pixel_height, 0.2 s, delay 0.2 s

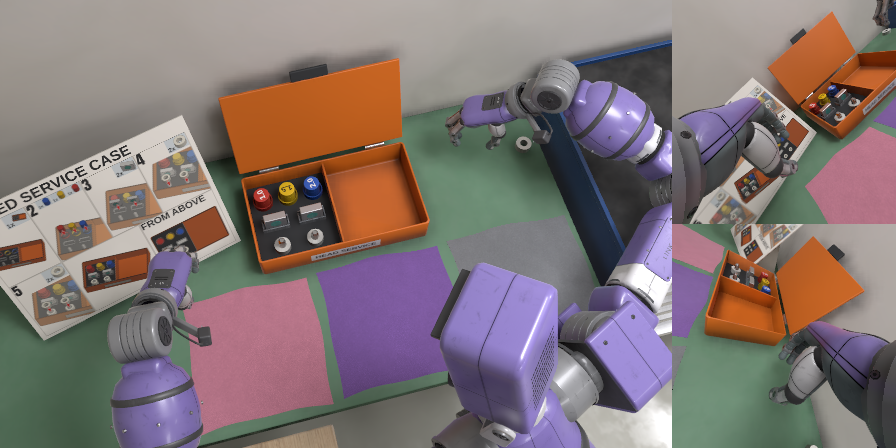R 240 1181 711, -1 100 0, -97 -1 25, 48, tips 15 15 124, 24 78 125, 6 78 125, -10 41 66. L -273 1097 391, 0 98 17, -1 17 -98, 37, tips 15 -20 124, 21 -73 126, 4 -73 125, -12 -73 121. Base. Camera 1300, -2 91 41, 100 3 0

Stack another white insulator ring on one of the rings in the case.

R509129110499504499501t500500500i500500500m500500500r500500499 L188282203500500500499t500500500 B500500500
